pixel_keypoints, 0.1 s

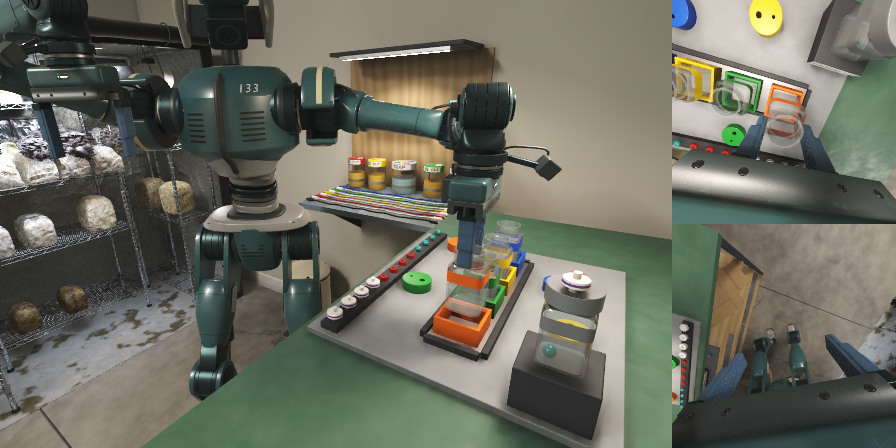R -386 -119 590, 3 94 34, -100 1 6, 110. L 201 43 557, 3 94 33, -55 29 -78, 46. Base. Camera 390, -3 -94 -34

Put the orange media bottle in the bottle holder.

R238266500 L639430507625557511635536502 B500500500
